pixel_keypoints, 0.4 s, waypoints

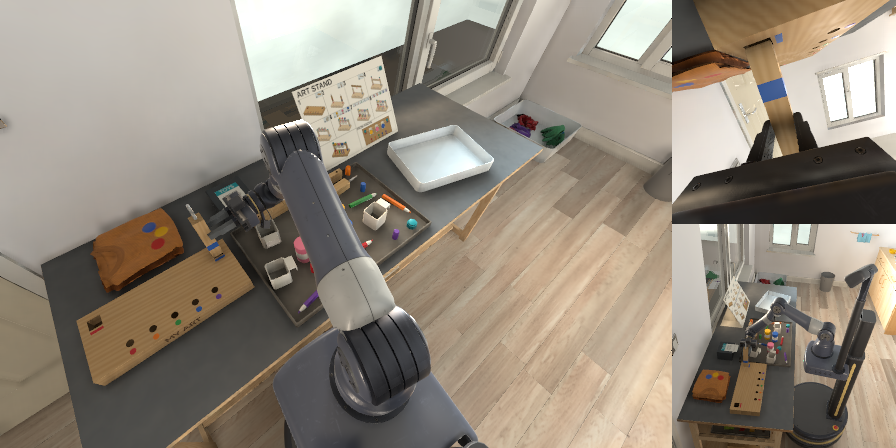R -340 16 786, -78 55 -30, 63 63 -46, 29. Base. Camera 784, 0 -60 -80

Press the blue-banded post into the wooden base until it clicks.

R413476510372504507378518513 B500500500
